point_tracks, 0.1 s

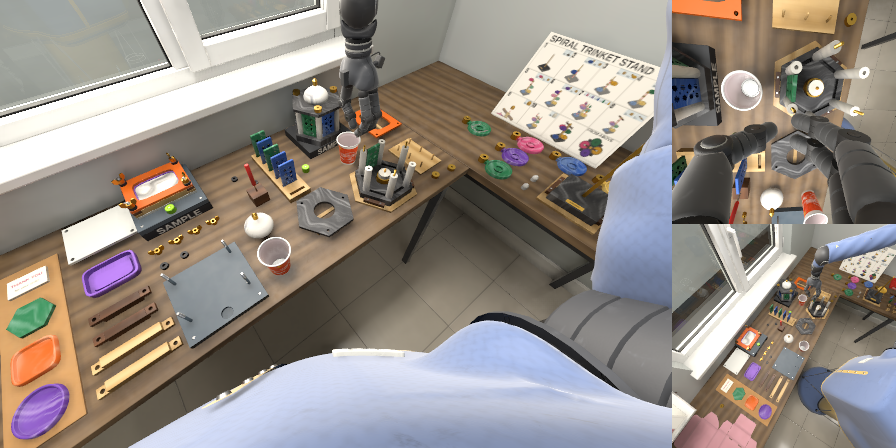R 61 -278 724, 6 62 78, 61 60 -52, 16, tips 0 -20 176, 15 19 177, -15 19 177. Base. Camera 649, 0 -56 -83
0: (357.1, 79.2, 0.630)
1: (352.5, 121.7, 0.734)
2: (361.0, 126.9, 0.715)
3: (0.000, -0.020, 0.176)
4: (0.015, 0.019, 0.177)
5: (-0.015, 0.019, 0.177)
base: (0.000, 0.000, 0.000)

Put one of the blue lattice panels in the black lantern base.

0: (331.9, 86.5, 0.634)
1: (330.7, 127.7, 0.738)
2: (338.9, 133.2, 0.718)
3: (0.000, -0.021, 0.177)
4: (0.015, 0.019, 0.178)
5: (-0.015, 0.019, 0.178)
